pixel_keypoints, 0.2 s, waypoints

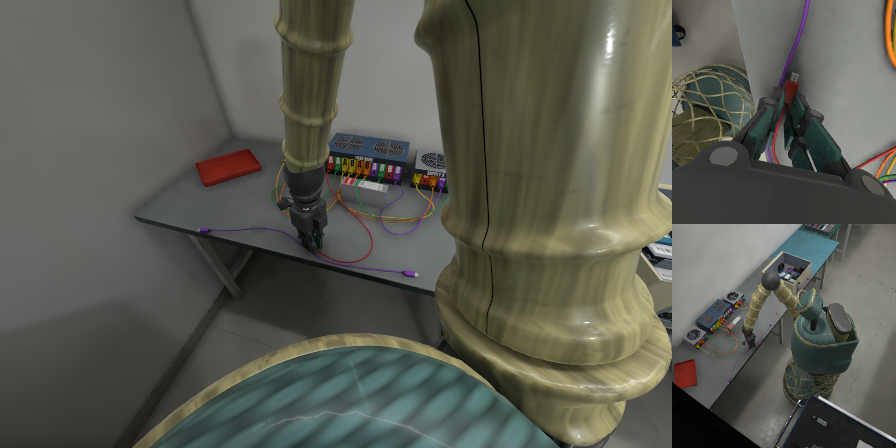R -68 54 640, 0 69 72, 61 -57 55, 12. Base. Head -27 46. Camera 527, 0 -69 -72

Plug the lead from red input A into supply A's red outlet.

R471471480471522488477516478 B500500500 E501500
